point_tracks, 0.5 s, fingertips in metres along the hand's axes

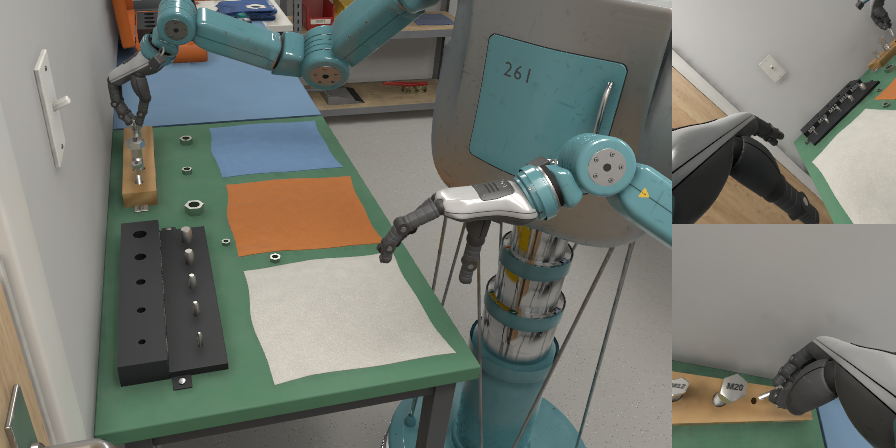R -393 -205 1236, -3 85 53, -96 -17 20, 5, tips 16 36 124, 21 56 124, 3 56 126. L 112 46 775, -45 79 42, 88 30 36, 96, tips 15 12 123, 21 -106 124, 4 -106 125. Base. Camera 1430, 4 -85 -53
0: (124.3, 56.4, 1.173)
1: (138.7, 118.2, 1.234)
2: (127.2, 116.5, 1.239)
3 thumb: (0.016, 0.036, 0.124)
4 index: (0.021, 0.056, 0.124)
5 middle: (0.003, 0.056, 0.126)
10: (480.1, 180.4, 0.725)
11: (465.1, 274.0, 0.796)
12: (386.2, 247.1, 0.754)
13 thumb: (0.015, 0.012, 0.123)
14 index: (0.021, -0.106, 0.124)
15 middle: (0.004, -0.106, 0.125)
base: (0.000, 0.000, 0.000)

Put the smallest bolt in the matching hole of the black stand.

0: (128.4, 35.9, 1.134)
1: (142.0, 100.5, 1.196)
2: (132.5, 99.2, 1.200)
3 thumb: (0.015, 0.047, 0.120)
4 index: (0.020, 0.050, 0.122)
5 middle: (0.004, 0.049, 0.122)
10: (480.2, 180.4, 0.725)
11: (465.1, 274.0, 0.796)
12: (386.3, 247.1, 0.754)
